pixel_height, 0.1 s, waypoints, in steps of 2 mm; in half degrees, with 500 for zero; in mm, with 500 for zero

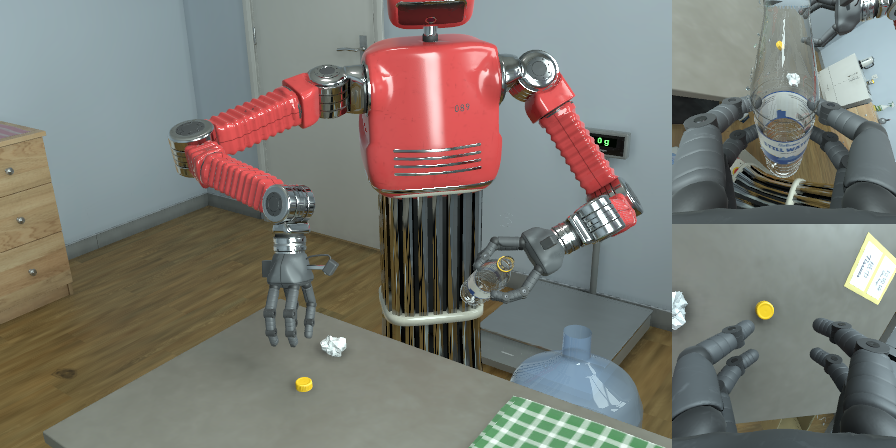R -118 667 1153, -3 94 -35, -29 -34 -90, 60, tips 18 -38 147, 18 38 147, -18 38 147, -18 -38 147. L 256 629 1256, -90 43 -11, -41 -71 57, 46, tips 19 31 145, 18 -31 146, -18 -32 146, -18 33 146. Camera 1521, -2 37 93, 100 6 0

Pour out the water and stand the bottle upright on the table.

R291333427501500500500t500500500i500501500m500500500r500500500 L474284446482500497486t500468488i500546478m500546479r500455480
